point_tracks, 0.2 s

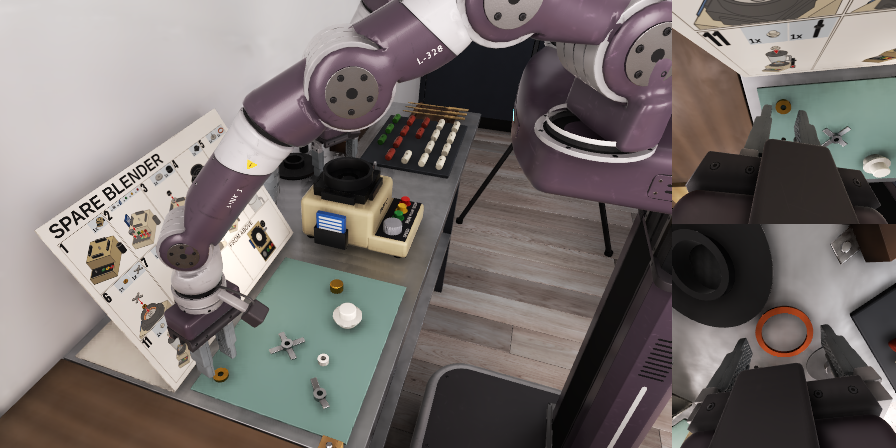R -2 -147 1232, 0 81 59, 77 -38 51, 94. L -178 199 728, 2 81 58, 59 -48 65, 33. Base. Camera 632, -1 -81 -58
0: (334.0, 120.3, 1.161)
1: (316.4, 172.0, 1.202)
2: (351.3, 157.7, 1.261)
10: (201.4, 298.3, 0.658)
11: (228.5, 345.1, 0.745)
12: (201.9, 368.3, 0.711)
base: (0.000, 0.000, 0.000)

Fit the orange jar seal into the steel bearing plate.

0: (334.4, 126.8, 1.170)
1: (316.8, 177.8, 1.211)
2: (351.5, 163.3, 1.270)
10: (201.3, 298.4, 0.657)
11: (228.5, 345.1, 0.745)
12: (201.9, 368.3, 0.711)
